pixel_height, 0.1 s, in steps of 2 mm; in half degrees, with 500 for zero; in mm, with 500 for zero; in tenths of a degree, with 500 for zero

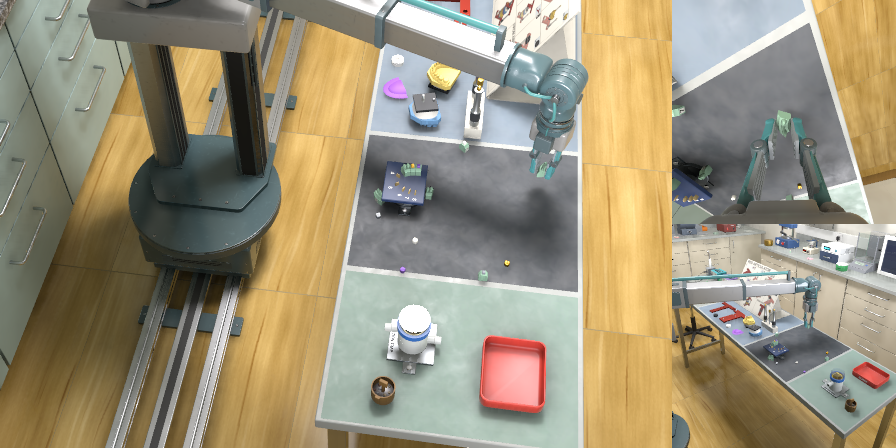R 393 1445 1217, 0 100 0, 85 0 -53, 18. Base. Camera 2367, -1 80 60, 100 1 0

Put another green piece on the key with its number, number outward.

R511161471500505500499 B500500500
